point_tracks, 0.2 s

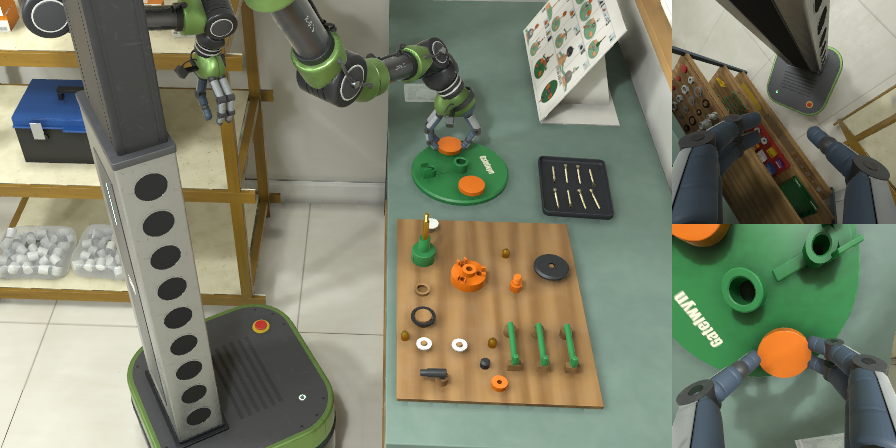R 265 -188 1981, 0 72 70, -99 -10 11, 48, tips 0 -33 144, 12 32 146, -12 31 146. L -272 -246 1932, 10 93 35, -62 -21 75, 50, tips 0 34 145, 12 -33 146, -12 -33 146. Base. Camera 2118, -1 -72 -69
0: (454.1, 99.4, 1.897)
1: (464.0, 143.1, 1.977)
2: (434.6, 140.4, 1.985)
3: (0.000, -0.033, 0.144)
4: (0.012, 0.032, 0.146)
5: (-0.012, 0.031, 0.146)
10: (206.6, 61.2, 1.891)
11: (206.9, 112.4, 1.959)
12: (222.9, 116.1, 1.906)
13: (0.000, 0.034, 0.145)
14: (0.012, -0.033, 0.146)
15: (-0.012, -0.033, 0.146)
base: (0.000, 0.000, 0.000)

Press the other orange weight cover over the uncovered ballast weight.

0: (452.7, 105.1, 1.907)
1: (459.2, 148.1, 1.987)
2: (436.4, 145.9, 1.993)
3: (0.000, 0.005, 0.128)
4: (0.012, -0.001, 0.135)
5: (-0.012, 0.000, 0.135)
10: (206.7, 61.2, 1.891)
11: (207.0, 112.4, 1.959)
12: (223.0, 116.1, 1.906)
13: (0.000, 0.034, 0.146)
